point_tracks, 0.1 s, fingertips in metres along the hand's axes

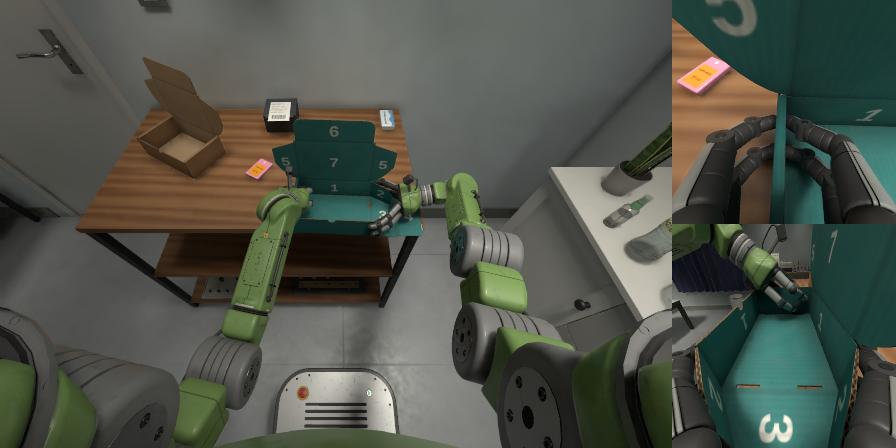R 95 -56 804, -96 15 23, 1 -83 56, 126, tips 19 -88 136, 18 73 144, -18 73 146, -18 -87 138. L -115 -90 829, 3 -26 97, 100 4 -2, 3, tips 18 6 145, 18 -13 144, -18 -13 144, -18 7 142. Base. Head 0 56. Camera 1478, 0 -56 -83
0: (408.5, 197.3, 0.776)
1: (368.5, 224.8, 0.764)
2: (365.7, 185.5, 0.845)
3 thumb: (0.019, -0.088, 0.136)
4 index: (0.018, 0.073, 0.144)
5 middle: (-0.018, 0.073, 0.146)
6 ring: (-0.018, -0.087, 0.138)
10: (289.8, 200.5, 0.713)
11: (301.1, 193.7, 0.829)
12: (293.5, 193.4, 0.829)
13 thumb: (0.018, 0.006, 0.145)
14 index: (0.018, -0.013, 0.144)
15 middle: (-0.018, -0.013, 0.144)
16 ring: (-0.018, 0.007, 0.142)
base: (0.000, 0.000, 0.000)
head: (0.002, 0.980)

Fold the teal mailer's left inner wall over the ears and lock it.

0: (408.7, 197.6, 0.776)
1: (368.8, 225.3, 0.764)
2: (365.7, 186.0, 0.845)
3 thumb: (0.019, -0.080, 0.140)
4 index: (0.018, 0.050, 0.149)
5 middle: (-0.018, 0.034, 0.152)
6 ring: (-0.018, -0.043, 0.150)
10: (290.0, 204.3, 0.727)
11: (300.9, 195.7, 0.841)
12: (294.5, 195.5, 0.842)
13 thumb: (0.018, -0.003, 0.141)
14 index: (0.018, -0.004, 0.141)
15 middle: (-0.018, -0.005, 0.142)
16 ring: (-0.018, 0.003, 0.141)
head: (0.003, 0.980)
